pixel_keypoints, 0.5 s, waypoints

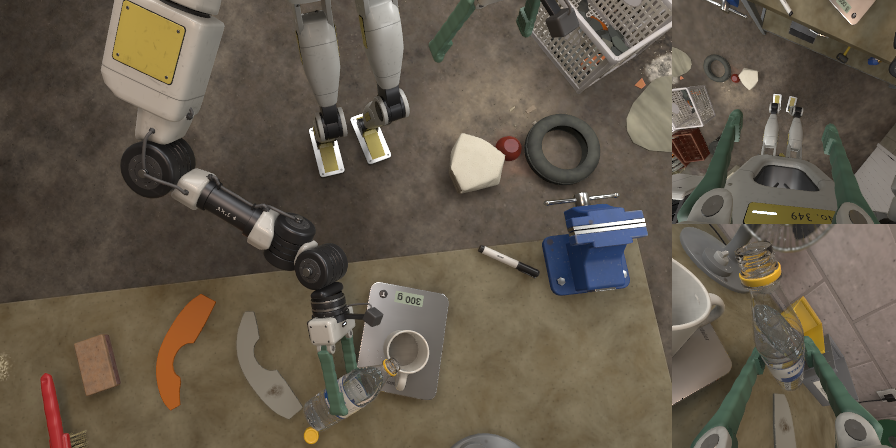R 18 320 884, 18 98 8, -43 15 -89, 54. L 215 -277 710, 0 19 98, -96 29 -6, 124. Camera 1045, 0 -19 -98

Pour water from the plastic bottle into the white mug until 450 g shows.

R499668502517750497503775501 L672142500
